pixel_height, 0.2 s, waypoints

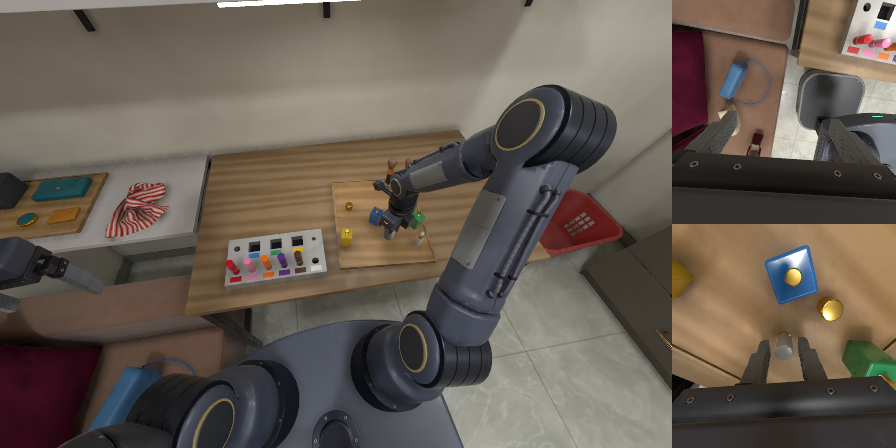R 177 665 424, 0 100 -1, 71 0 70, 33. L -444 383 127, 0 100 0, 97 0 24, 110. Camera 705, 0 83 56, 100 0 0

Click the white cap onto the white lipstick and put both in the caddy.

R390232032500500500500 L050294322500500500500
